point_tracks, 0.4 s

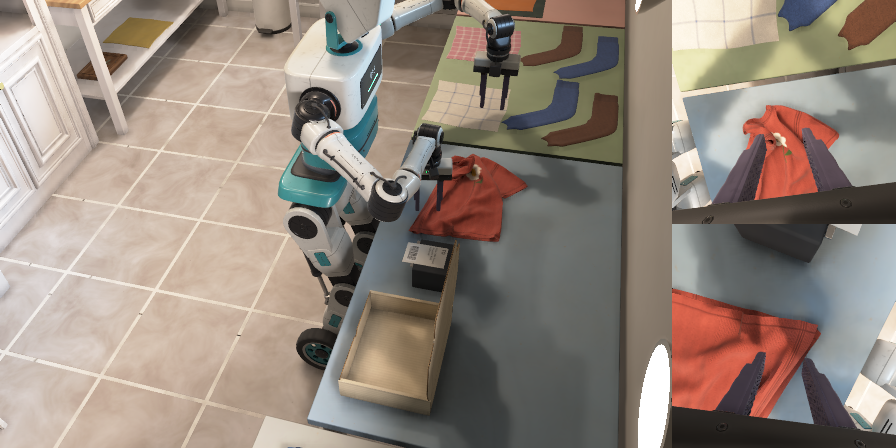R 273 -54 2024, 7 71 70, -99 -2 12, 50. L 481 -370 2096, 7 72 69, 95 16 -26, 49. Base. Camera 1452, -7 -72 -69
0: (427.7, 173.8, 1.940)
1: (438.8, 204.9, 2.020)
2: (415.1, 204.5, 2.028)
10: (495.2, 68.7, 2.013)
11: (502.9, 104.1, 2.087)
12: (480.1, 101.5, 2.105)
base: (0.000, 0.000, 0.000)

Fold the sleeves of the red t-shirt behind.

0: (420.7, 187.0, 1.932)
1: (431.9, 217.5, 2.012)
2: (408.1, 217.7, 2.018)
10: (495.2, 68.7, 2.012)
11: (502.9, 104.1, 2.086)
12: (480.1, 101.5, 2.104)
